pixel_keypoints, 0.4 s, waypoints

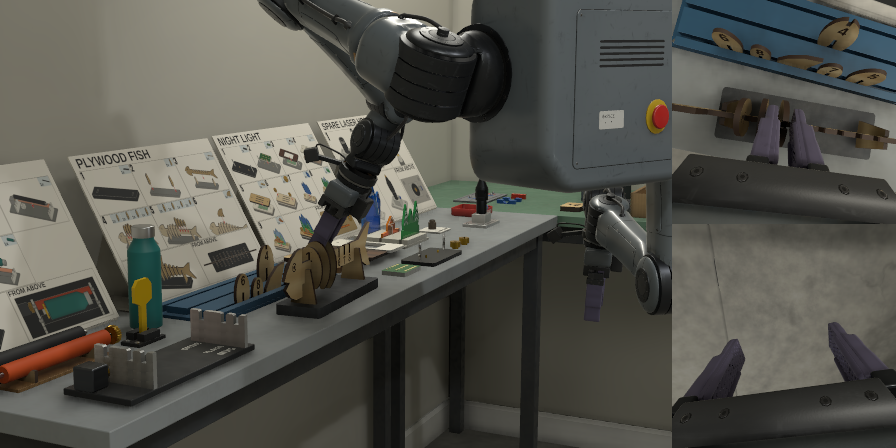R 499 160 2153, -4 97 24, 28 -22 93, 94. L -27 32 1961, -45 82 34, 40 -15 90, 15. Base. Camera 1321, -1 -99 -16

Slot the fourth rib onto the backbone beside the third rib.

R761533500 L511403497486486499476491500 B500500500
